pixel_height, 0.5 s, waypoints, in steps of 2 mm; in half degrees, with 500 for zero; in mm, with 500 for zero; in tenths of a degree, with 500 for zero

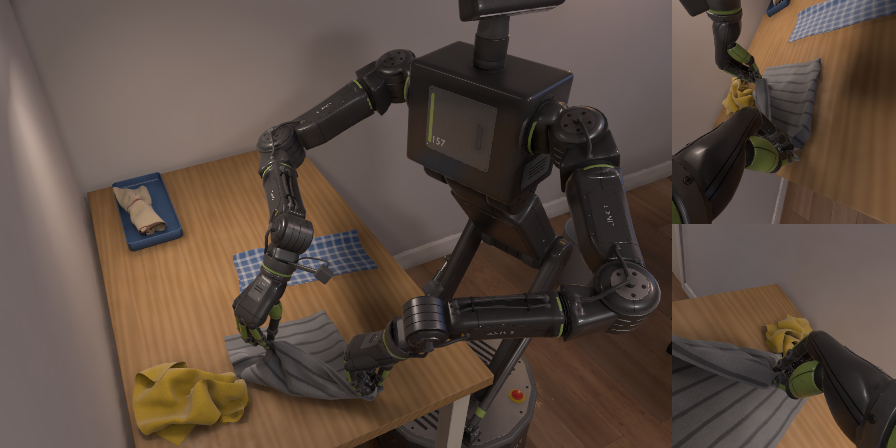R -166 820 713, 0 100 0, -69 0 -72, 0, tips 15 36 124, 23 49 125, 3 49 126, -13 47 121, -28 49 109. L 37 827 628, 7 100 -2, 90 -7 -42, 0, tips 14 -36 125, 21 -49 125, 4 -49 127, -13 -47 122, -27 -49 110. Base. Camera 1672, -2 60 80, 100 4 0

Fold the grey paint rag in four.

R239328426500501500501t502517494i497488496m501494497r500500500l500500500 L338368423500508500501t502487496i500506498m500505498l500500500 B477516541
